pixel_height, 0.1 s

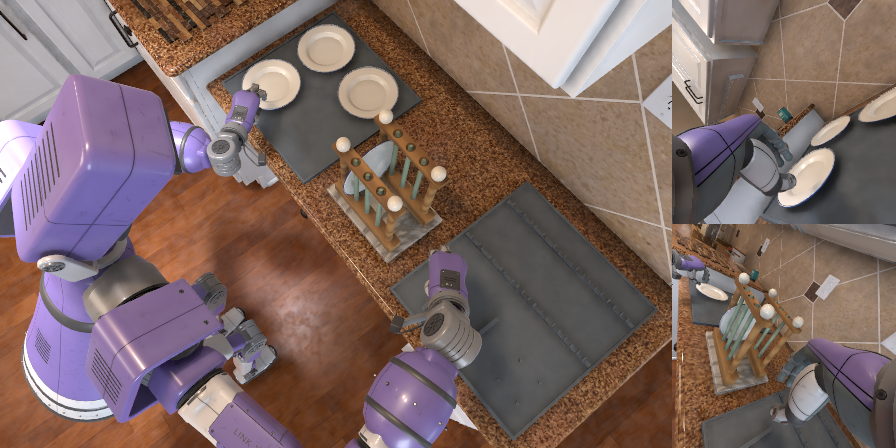R 150 890 203, 3 98 17, 19 -18 97, 33, tips 15 23 124, 23 71 126, 6 71 125, -10 40 66. L -250 1021 694, 8 77 64, -21 64 -74, 18, tips 15 -31 125, 24 -63 125, 7 -63 125, -10 -40 66. Base. Camera 1118, -5 94 33, 100 5 0

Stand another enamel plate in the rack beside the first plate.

R433274227500500500501t500500500m500500500r500500500 L259102074492494495499t500500500i500500500m500500500r500500500 B500500500
